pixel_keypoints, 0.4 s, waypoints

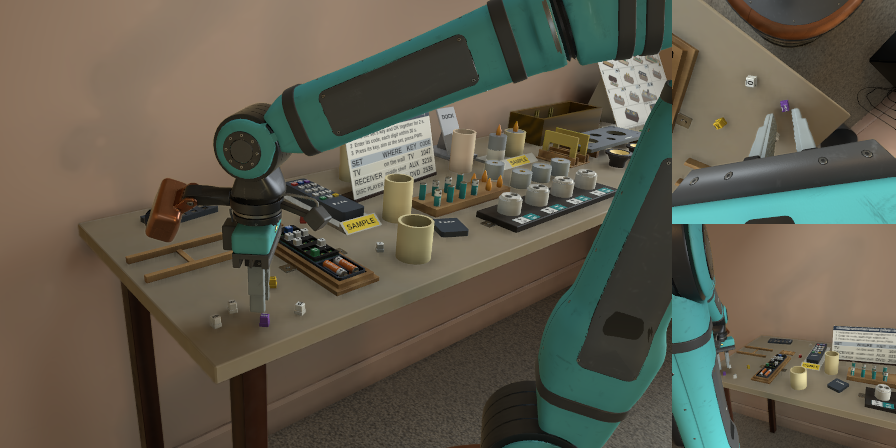R -106 102 840, -3 92 39, -6 39 -92, 23. Camera 470, 3 -92 -39

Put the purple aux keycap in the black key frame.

R425515507429618506424643506
